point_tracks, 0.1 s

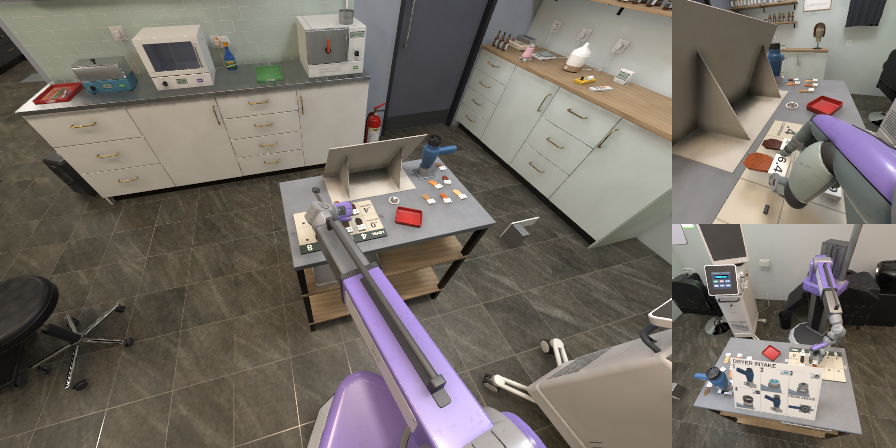R 14 -60 1025, -15 3 99, 97 -18 16, 7, tips 15 28 121, 15 68 123, 7 32 71, -8 28 64, -17 31 56. Base. Head 20 50. Camera 818, 0 -64 -77
0: (343.8, 205.3, 0.906)
1: (335.2, 208.9, 1.023)
2: (341.6, 207.8, 1.027)
3: (0.015, 0.028, 0.121)
4: (0.015, 0.068, 0.123)
5: (0.007, 0.032, 0.071)
6: (-0.008, 0.028, 0.064)
7: (-0.017, 0.031, 0.056)
base: (0.000, 0.000, 0.000)
head: (0.348, 0.872)

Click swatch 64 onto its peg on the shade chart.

0: (334.4, 208.7, 0.920)
1: (327.4, 211.8, 1.037)
2: (332.1, 210.9, 1.040)
3: (0.020, 0.065, 0.101)
4: (0.024, 0.024, 0.103)
5: (0.007, 0.032, 0.070)
6: (-0.008, 0.028, 0.063)
7: (-0.016, 0.031, 0.058)
